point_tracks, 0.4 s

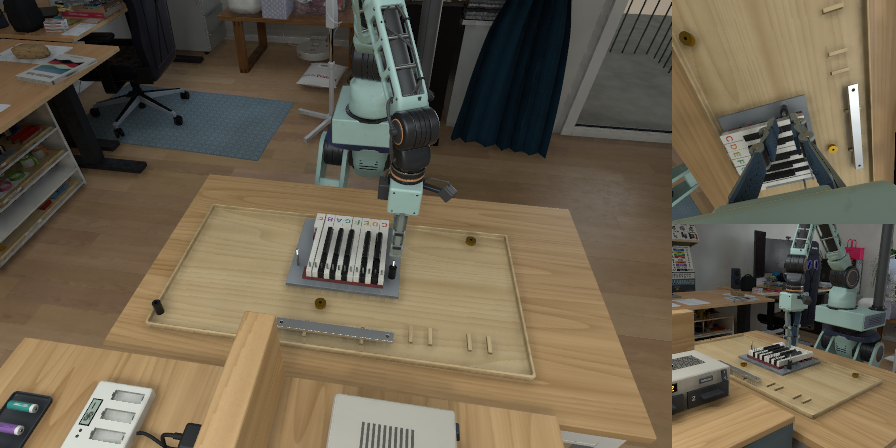R 132 42 918, -1 74 67, -15 67 -73, 22. Base. Camera 779, 0 -74 -68
0: (402.2, 199.6, 0.837)
1: (396.1, 235.9, 0.933)
2: (395.2, 249.3, 0.903)
base: (0.000, 0.000, 0.000)

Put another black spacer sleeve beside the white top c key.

0: (402.4, 197.9, 0.833)
1: (396.3, 234.4, 0.930)
2: (395.4, 247.9, 0.899)
